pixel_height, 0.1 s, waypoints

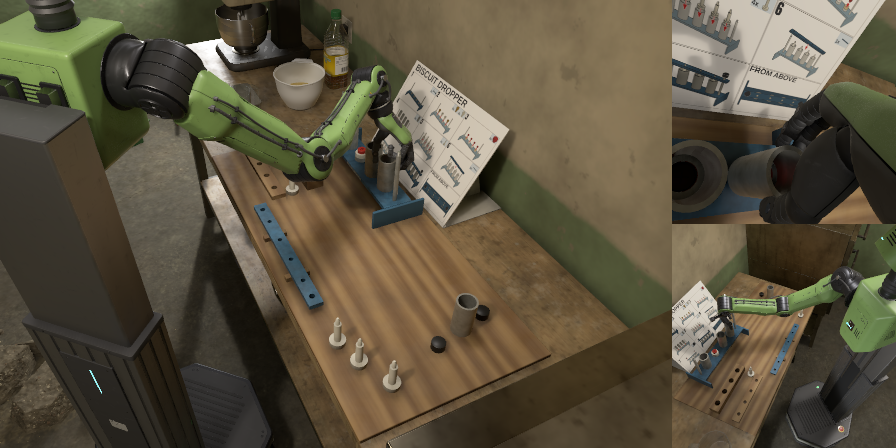R 136 816 1158, -24 96 -12, 96 23 -14, 46, tips 15 17 124, 23 79 125, 6 77 125, -10 41 66. Base. Camera 969, 0 66 75, 100 0 0

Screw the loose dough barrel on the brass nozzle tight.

R386161154495479500507t500495500i500503500m500504500r500500499 B500500500
